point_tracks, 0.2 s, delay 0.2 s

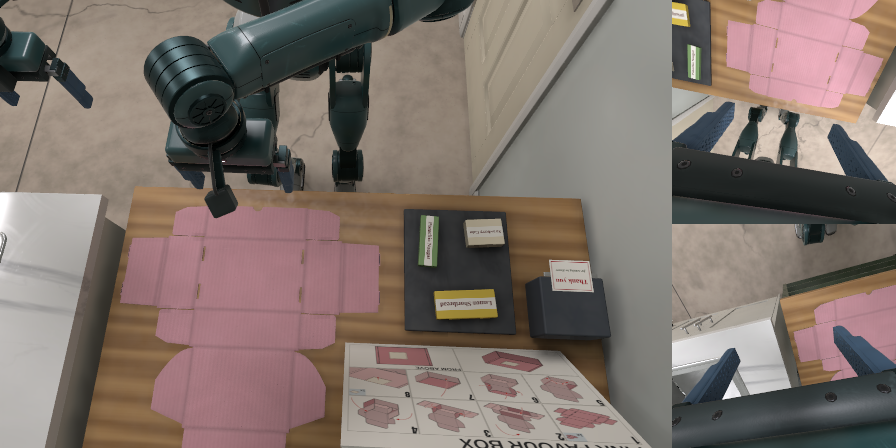R -452 -198 697, 3 32 95, 100 5 -4, 110. L -123 -57 589, 3 32 95, -100 -5 4, 110. Base. Camera 920, -3 -32 -95
0: (-11.9, 43.0, 0.583)
1: (6.6, 95.4, 0.700)
2: (87.1, 98.1, 0.694)
10: (216.8, 133.6, 0.476)
11: (193.6, 177.8, 0.592)
12: (290.6, 181.9, 0.587)
base: (0.000, 0.000, 0.000)

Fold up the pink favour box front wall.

0: (-11.5, 42.3, 0.583)
1: (6.9, 94.9, 0.699)
2: (87.4, 97.7, 0.694)
10: (217.5, 133.0, 0.476)
11: (194.1, 177.4, 0.592)
12: (291.2, 181.5, 0.587)
base: (0.021, -0.024, 0.012)
